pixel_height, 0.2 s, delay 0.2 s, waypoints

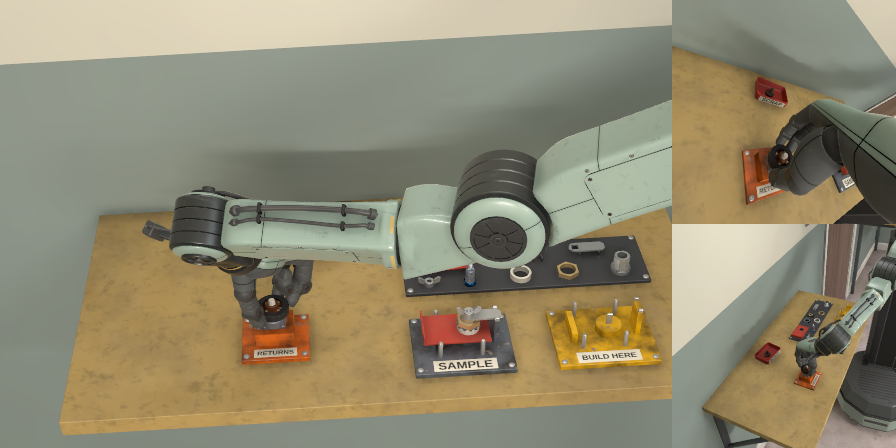R -130 1030 1094, 0 100 1, 58 0 81, 37, tips 19 27 149, 31 83 150, 8 84 149, -14 52 67. Camera 1094, -3 63 77, 100 4 0

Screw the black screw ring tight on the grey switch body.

R271303064499504500486t503512498i499494498m500496499r500499500
